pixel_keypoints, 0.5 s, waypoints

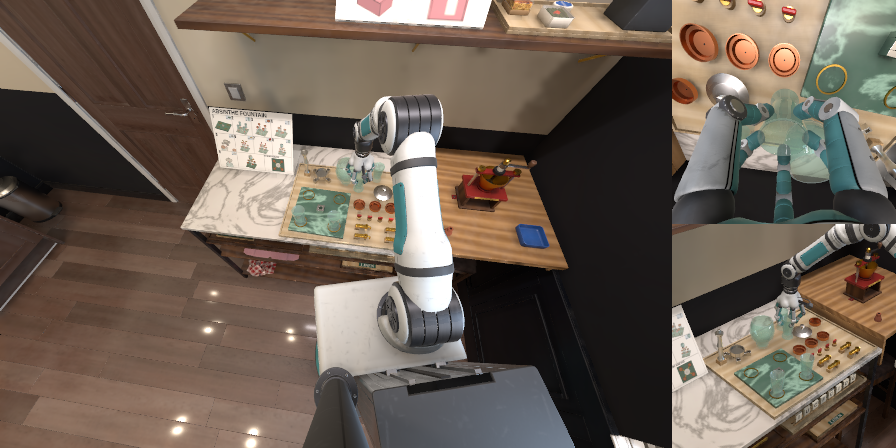R 109 -217 1024, 3 45 89, -62 -69 37, 49, tips 0 -32 146, 30 -10 146, 19 26 146, -19 26 146, -31 -10 146. Base. Camera 1791, 0 -50 -86

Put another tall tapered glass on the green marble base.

R503413499507446501500434496t500510496i487504494m491488494r509487494l515505494 B500500500
